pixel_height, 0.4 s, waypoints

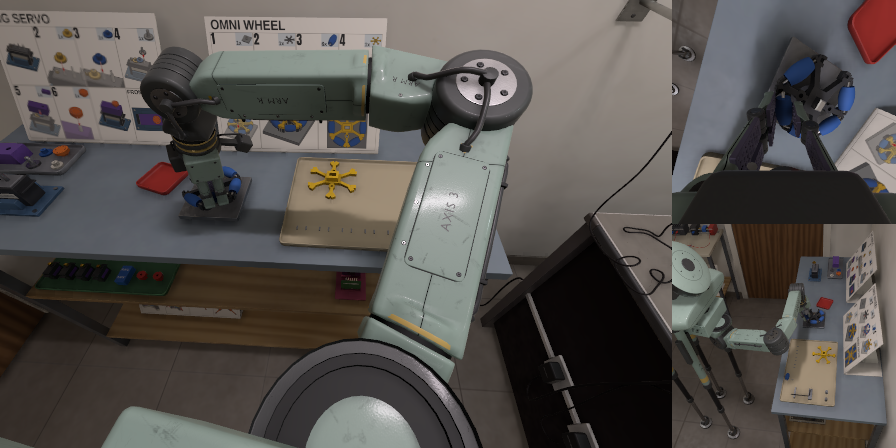R -248 419 410, -18 97 16, -39 -22 89, 20. Base. Camera 488, 0 79 62, 100 0 0

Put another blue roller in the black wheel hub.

R214196060503500494492 B499499500
